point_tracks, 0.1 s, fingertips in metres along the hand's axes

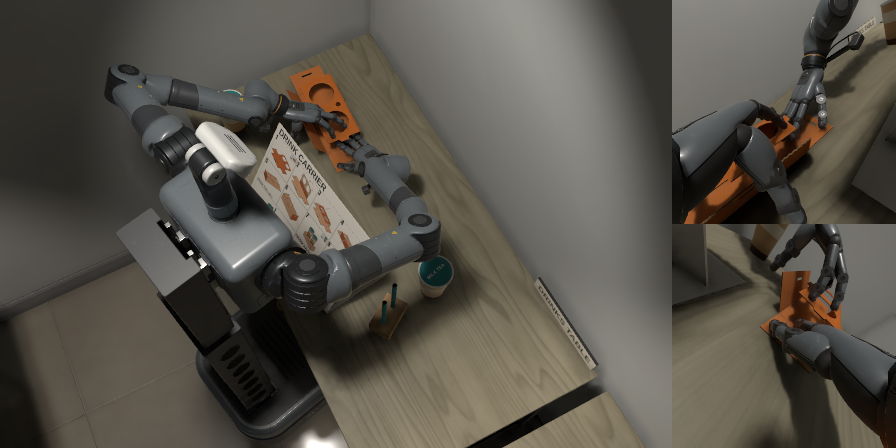R 77 -157 2082, -3 33 94, -56 -79 25, 47, tips 71 87 86, 34 146 93, 6 156 97, -22 148 93. L -56 -255 2043, 31 55 78, -95 23 22, 96, tips 9 29 113, 28 -94 125, 6 -132 118, -15 -71 122. Base. Camera 1792, -4 -43 -90
0: (364.1, 152.8, 1.968)
1: (367.7, 178.6, 2.073)
2: (354.6, 161.1, 2.090)
3 thumb: (0.071, 0.087, 0.086)
4 index: (0.034, 0.146, 0.093)
5 middle: (0.006, 0.156, 0.097)
6 ring: (-0.022, 0.148, 0.093)
10: (301.3, 107.1, 1.950)
11: (297.0, 140.2, 2.056)
12: (334.6, 130.0, 2.030)
13 thumb: (0.009, 0.029, 0.113)
14 index: (0.028, -0.094, 0.125)
15 middle: (0.006, -0.132, 0.118)
16 ring: (-0.015, -0.071, 0.122)
base: (0.000, 0.000, 0.000)

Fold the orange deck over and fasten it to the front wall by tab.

0: (365.8, 154.0, 1.985)
1: (371.0, 181.9, 2.085)
2: (357.4, 163.1, 2.108)
3 thumb: (0.076, 0.080, 0.090)
5 middle: (0.006, 0.153, 0.100)
6 ring: (-0.022, 0.146, 0.096)
10: (301.6, 106.8, 1.955)
11: (296.6, 139.8, 2.060)
12: (334.3, 129.8, 2.037)
13 thumb: (0.009, 0.028, 0.114)
14 index: (0.028, -0.092, 0.125)
16 ring: (-0.015, -0.072, 0.121)
